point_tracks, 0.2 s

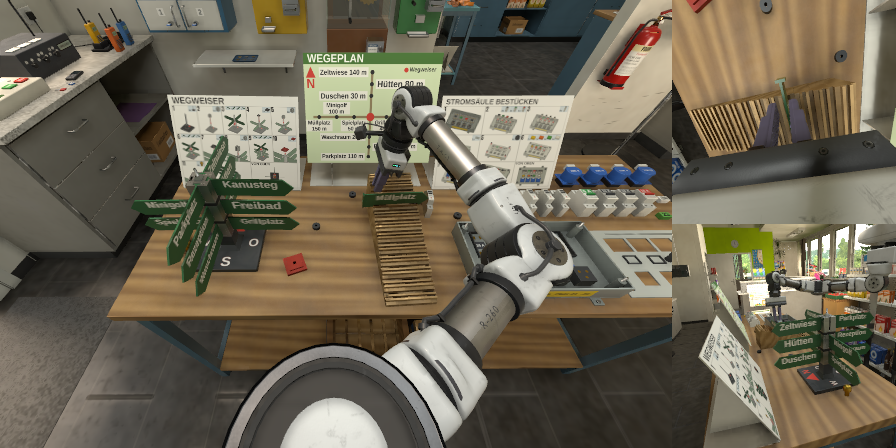R 112 -106 714, -20 64 74, -6 -76 65, 15. Base. Camera 1463, 0 -65 -76
0: (392.6, 145.4, 0.625)
1: (377.7, 188.1, 0.703)
2: (375.6, 179.4, 0.725)
base: (0.000, 0.000, 0.000)

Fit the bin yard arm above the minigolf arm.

0: (393.2, 148.3, 0.634)
1: (378.1, 190.3, 0.710)
2: (376.0, 181.7, 0.733)
